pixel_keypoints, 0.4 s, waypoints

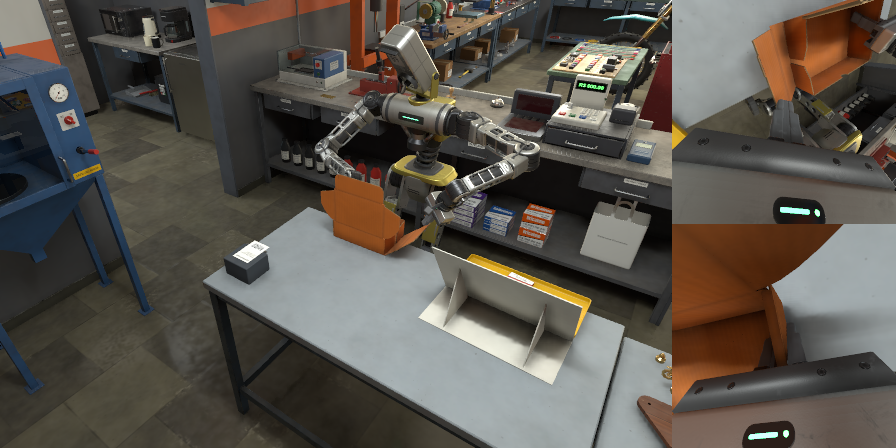R 17 11 1878, -24 95 18, -82 -30 49, 9. L 330 -8 1657, -33 49 81, -34 -86 38, 0. Base. Camera 1883, -3 -83 -56

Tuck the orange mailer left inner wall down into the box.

R510463502505505504501504500 L615486502592504499596511501 B500500500
